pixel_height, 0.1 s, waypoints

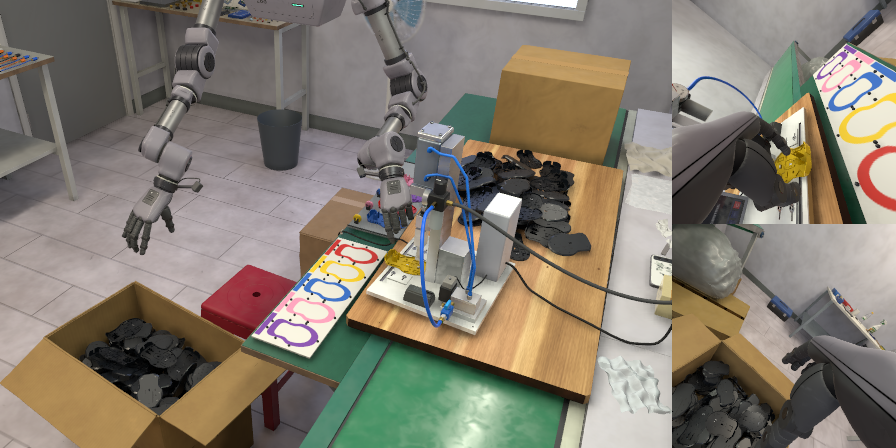R -462 912 1352, -9 99 5, -52 0 -86, 96, tips 15 -12 123, 26 105 124, 5 106 125, -16 106 122, -40 102 103. L 171 848 1302, 24 95 -17, 11 15 98, 22, tips 15 -22 124, 23 -75 126, 5 -43 74, -11 -40 66, -27 -38 60. Base. Camera 963, 1 53 85, 100 -2 0

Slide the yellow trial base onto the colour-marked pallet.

R155238051500500499500 L392234117503509495499t499500500i500501500m500500500r500500499l500500499 B500500500
